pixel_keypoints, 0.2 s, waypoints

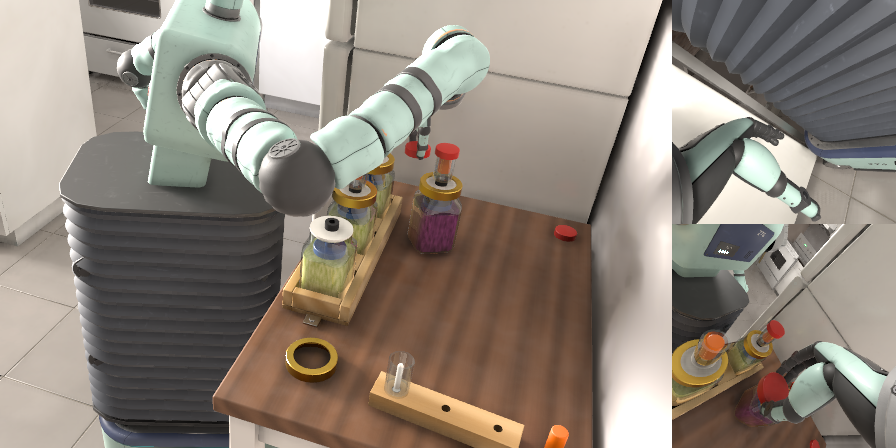R 133 -129 1079, -7 84 55, -4 -55 84, 36, tips 13 12 105, 18 61 106, 4 60 105. L -284 7 1787, -8 83 55, -68 -44 58, 81, tips 13 10 103, 18 -89 104, 3 -89 105. Base. Camera 1521, 8 -83 -55

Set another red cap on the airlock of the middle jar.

R557269494550383501544367488t500512498i499492499m499496499 L393445500 B500500500
